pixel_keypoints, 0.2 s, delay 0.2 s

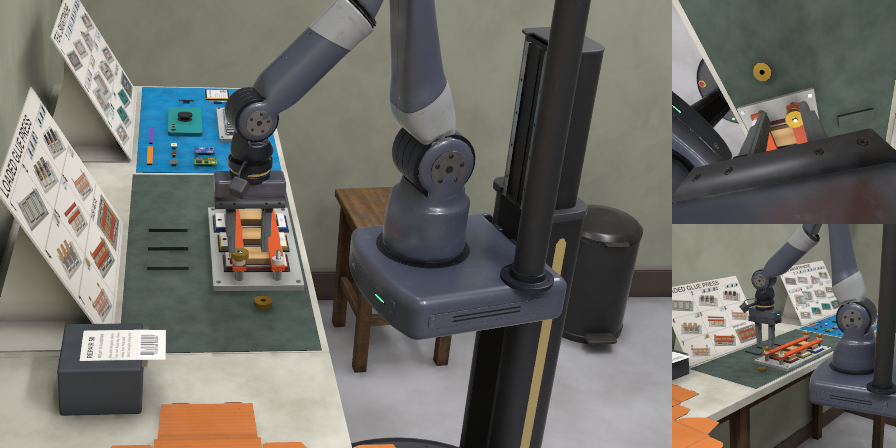R -143 32 1755, -6 89 44, -99 1 -17, 42. Base. Camera 900, 7 -90 -44

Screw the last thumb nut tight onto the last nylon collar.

R420439493432532502404549484 B500500500
